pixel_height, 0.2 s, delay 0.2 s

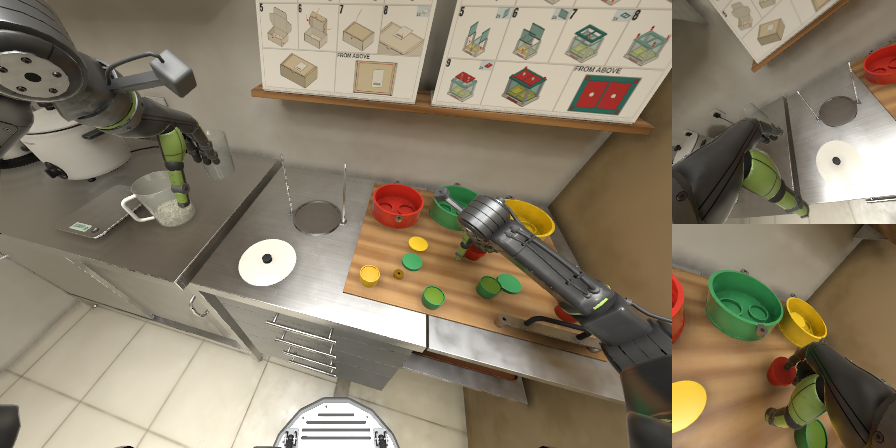R 350 486 378, 2 100 4, 85 -4 53, 42, tips 15 8 125, 14 86 125, 6 43 74, -10 40 66, -21 39 60. L -230 225 328, 0 100 0, 0 0 -100, 96, tips 15 12 123, 21 -106 124, 4 -106 125, -13 -107 122, -28 -104 102. Base. Head 0 46. Camera 543, 0 72 70, 100 0 0

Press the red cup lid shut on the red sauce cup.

R469248057496500503499t500500500i501499501m500500499r500500499l499500499 L200175317500500500500 B500500500
